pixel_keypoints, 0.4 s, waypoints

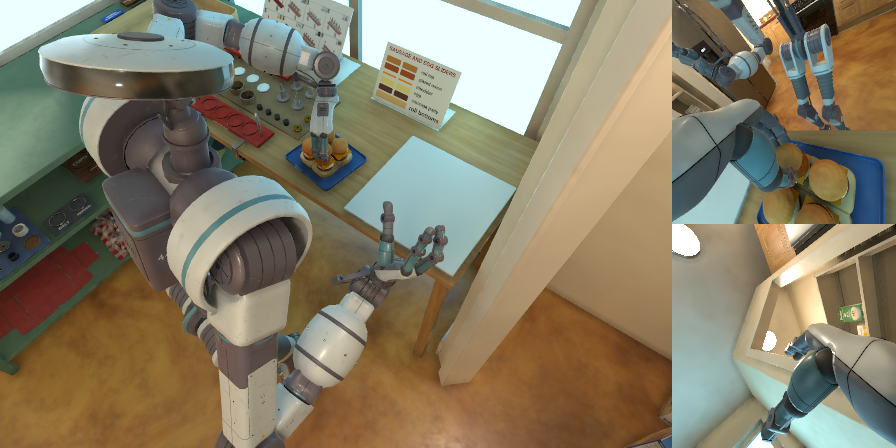R 147 -6 895, 11 -92 -37, 50 37 -78, 119, tips 21 -14 152, 30 130 154, 6 130 154. L -44 -248 1424, 5 56 83, 6 -83 56, 43, tips 21 -26 153, 33 -90 154, 9 -89 154. Base. Camera 1998, -5 -55 -83

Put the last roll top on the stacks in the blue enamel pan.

R561572500551477501594514501t500500500i500500500m500500500 L483352517487385514486402518t500499500i500500500m500501500 B500500500
